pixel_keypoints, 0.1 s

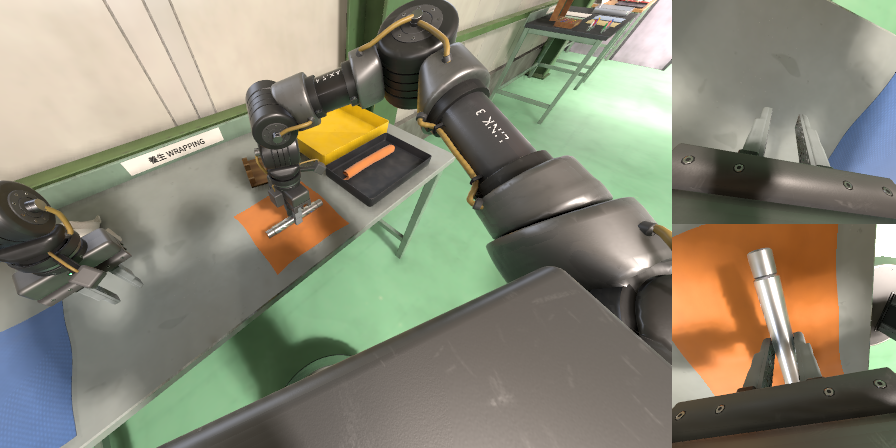R -113 -21 610, 0 62 78, 66 59 -47, 24. L -400 123 421, 0 62 78, -64 60 -48, 30. Base. Head -22 52. Camera 523, 0 -62 -79

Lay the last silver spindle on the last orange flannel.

R450436496455483488460490506 L232547503276614495305577508 B500500500
